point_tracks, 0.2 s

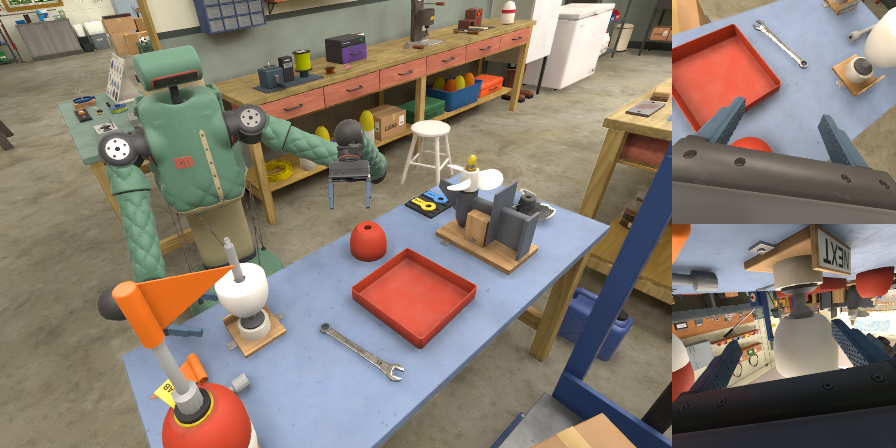R -320 219 892, 99 14 6, 2 -50 87, 110. L 39 -55 1025, 0 99 -17, -99 2 14, 90. Base. Camera 776, -9 -81 -57
0: (154.7, 306.2, 0.885)
1: (195.3, 332.5, 0.836)
2: (212.7, 294.5, 0.948)
10: (348.5, 162.6, 1.045)
11: (329.4, 203.9, 1.033)
12: (368.3, 202.8, 1.017)
base: (0.000, 0.000, 0.000)

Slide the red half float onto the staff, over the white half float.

0: (154.8, 306.1, 0.885)
1: (195.4, 332.4, 0.836)
2: (212.7, 294.4, 0.949)
10: (349.9, 163.9, 1.061)
11: (332.1, 205.0, 1.047)
12: (370.5, 203.1, 1.035)
